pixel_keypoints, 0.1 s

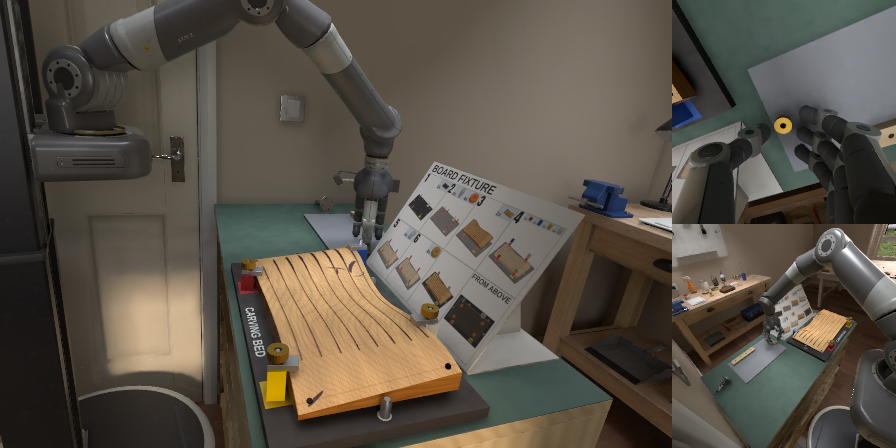R 83 25 1060, -9 94 32, 11 -31 95, 34, tips 0 -30 176, 30 28 178, 0 28 178, -30 27 178. Base. Camera 407, 9 -94 -32

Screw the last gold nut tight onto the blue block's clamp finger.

R535457506529529502529517509t500499500i500500500m500500499r500500500 B500500500
